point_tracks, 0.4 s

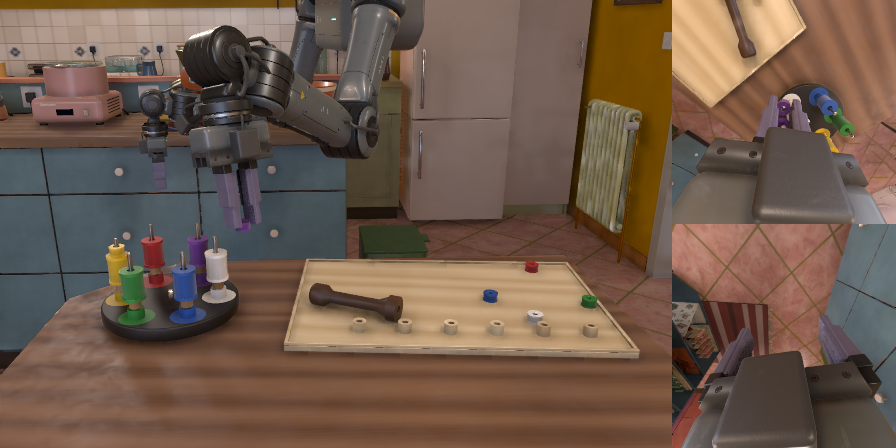R -482 -121 1675, 1 95 32, -28 -30 91, 94. L -125 -10 816, 13 98 17, -76 20 -61, 20. Base. Camera 1247, -1 -95 -31
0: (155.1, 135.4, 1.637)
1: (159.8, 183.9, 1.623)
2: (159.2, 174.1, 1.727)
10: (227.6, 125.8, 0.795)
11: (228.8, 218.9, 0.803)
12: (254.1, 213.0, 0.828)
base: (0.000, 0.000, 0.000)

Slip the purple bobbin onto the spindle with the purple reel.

0: (155.1, 135.4, 1.637)
1: (159.7, 183.8, 1.623)
2: (159.1, 174.1, 1.727)
10: (194.1, 120.8, 0.844)
11: (191.9, 208.3, 0.853)
12: (216.1, 205.2, 0.867)
